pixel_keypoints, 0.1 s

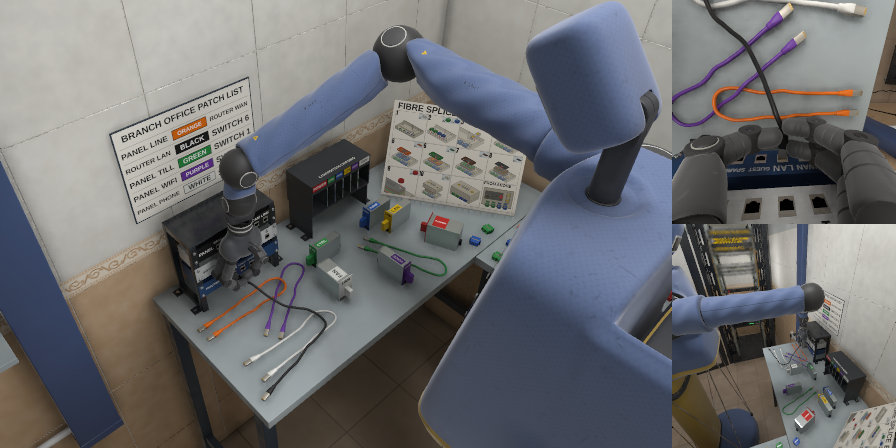R -242 147 1512, -8 76 64, -75 38 -54, 1, tips 0 -14 159, 15 7 157, -15 14 161. Base. Camera 1205, 1 -74 -67

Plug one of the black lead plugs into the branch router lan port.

R401534496407581498404585501t500514490i500494496m500485492 B500500499
